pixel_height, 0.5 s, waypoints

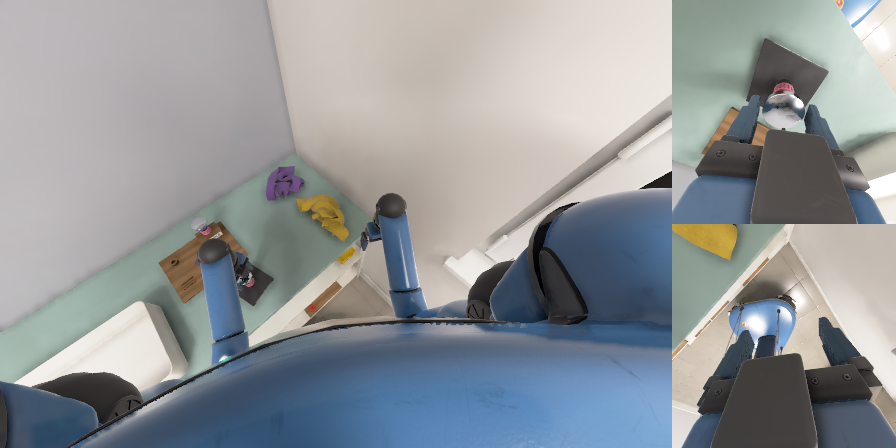R 147 732 344, 0 100 0, 97 0 24, 94. L -325 792 239, -1 100 0, -29 0 -96, 65. Base. Camera 889, 0 87 50, 100 0 0

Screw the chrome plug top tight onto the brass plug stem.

R377242157 L241275110501499500513 B500500500
